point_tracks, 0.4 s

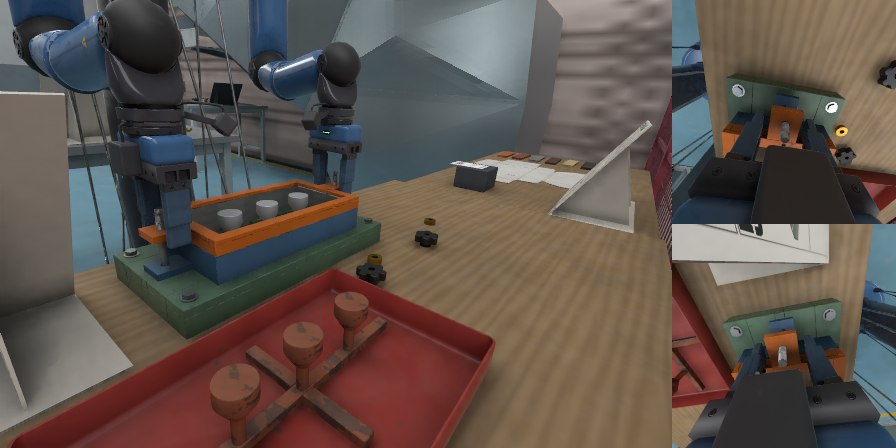R -222 7 454, -6 93 35, -77 -27 58, 56. L -7 -75 699, -6 93 36, 77 27 -58, 56. Base. Camera 279, 5 -93 -36
0: (153.4, 134.2, 0.411)
1: (180.0, 236.7, 0.432)
2: (151.7, 220.6, 0.476)
10: (334.8, 124.0, 0.656)
11: (346.2, 189.7, 0.677)
12: (317.5, 181.9, 0.721)
base: (0.000, 0.000, 0.000)

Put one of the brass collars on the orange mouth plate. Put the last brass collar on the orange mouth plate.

0: (165.9, 101.2, 0.405)
1: (191.4, 205.4, 0.430)
2: (163.1, 194.6, 0.465)
10: (342.5, 98.1, 0.645)
11: (351.8, 165.3, 0.669)
12: (326.1, 159.9, 0.706)
